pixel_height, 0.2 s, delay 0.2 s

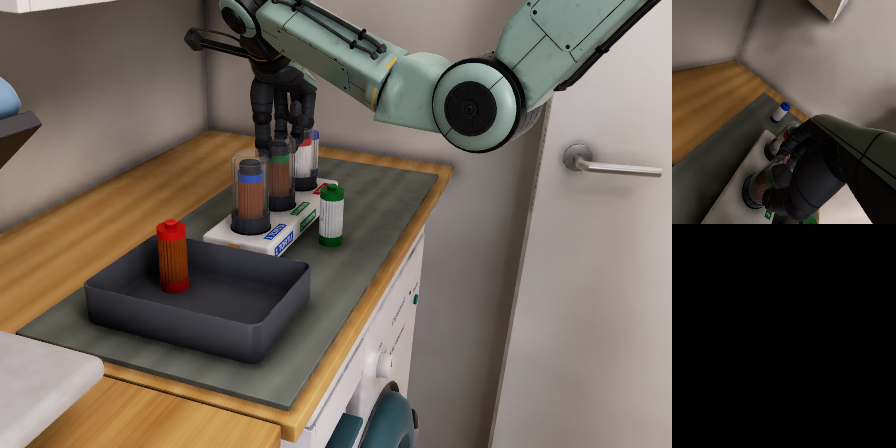R -79 326 1035, 0 100 -1, 34 0 94, 46, tips 25 21 149, 31 86 150, 7 86 149, -14 50 71. Camera 474, 2 41 91, 100 -4 0

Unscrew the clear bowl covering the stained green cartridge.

R276144148501428501485t497543486i497478494m501480493r500501497
